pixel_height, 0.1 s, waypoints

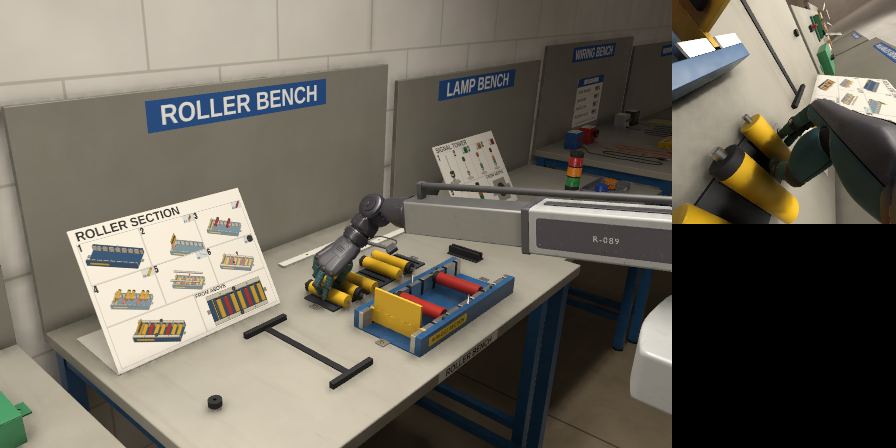R -12 672 1315, -25 94 23, -68 0 -73, 26, tips 14 25 122, 24 66 123, 6 66 122, -8 31 78, -18 32 70. Base. Camera 704, 0 35 94, 100 -1 0

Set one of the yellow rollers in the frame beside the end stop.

R327289032500500501483t505538482i497478493m499484493r500499496l501499496 B500499500
